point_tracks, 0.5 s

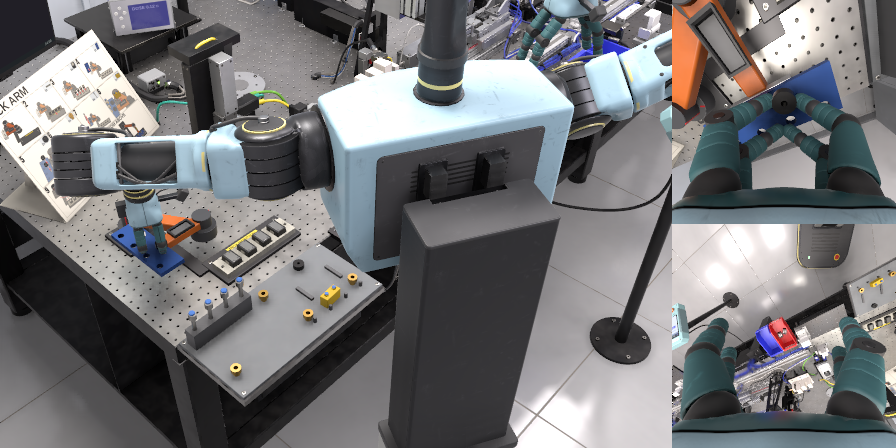R 400 -305 1365, 0 75 66, -95 20 -22, 112, tips 19 -66 131, 19 66 131, -19 66 131, -19 -66 131. L -374 43 1555, 1 75 67, 33 63 -71, 18, tips 19 17 131, 19 -17 130, -19 -6 127, -19 6 127. Base. Camera 1180, 0 -75 -67
0: (572.9, -12.1, 1.285)
1: (591.9, 46.4, 1.379)
2: (526.1, 57.6, 1.350)
3: (0.019, -0.066, 0.131)
4: (0.019, 0.066, 0.131)
5: (-0.019, 0.066, 0.131)
6: (-0.019, -0.066, 0.131)
10: (140.2, 198.7, 1.475)
11: (152.1, 250.1, 1.542)
12: (149.2, 238.1, 1.568)
13: (0.019, 0.017, 0.131)
14: (0.019, -0.017, 0.130)
15: (-0.019, -0.006, 0.127)
16: (-0.019, 0.006, 0.127)
base: (0.000, 0.000, 0.000)

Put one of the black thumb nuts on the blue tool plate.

0: (572.7, -12.2, 1.285)
1: (591.6, 46.4, 1.380)
2: (525.9, 57.6, 1.351)
10: (140.4, 199.3, 1.476)
11: (152.6, 253.0, 1.538)
12: (148.6, 236.5, 1.574)
13: (0.019, 0.024, 0.131)
14: (0.019, -0.024, 0.131)
15: (-0.019, -0.019, 0.129)
16: (-0.019, 0.018, 0.129)
